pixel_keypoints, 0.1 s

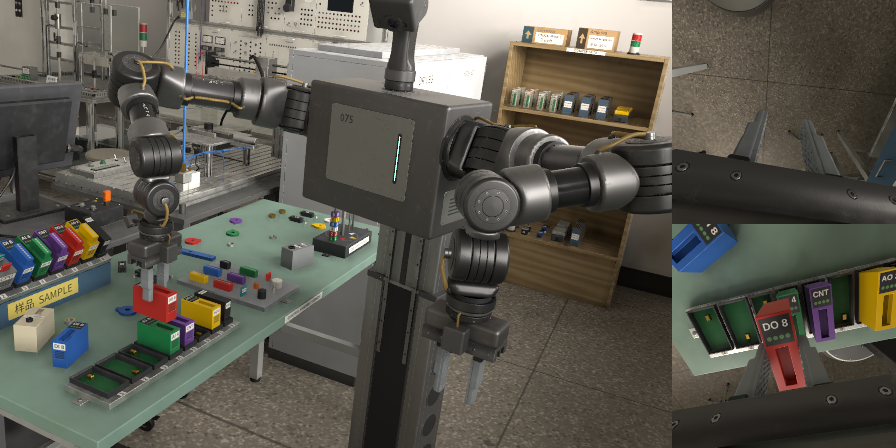R -375 140 1401, -10 95 31, 45 -23 86, 32. L 175 240 991, -9 95 31, 82 25 -51, 39. Base. Camera 761, 9 -95 -31

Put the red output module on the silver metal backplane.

R340507540333590543346581536 L630632500636753500599731500 B500500500
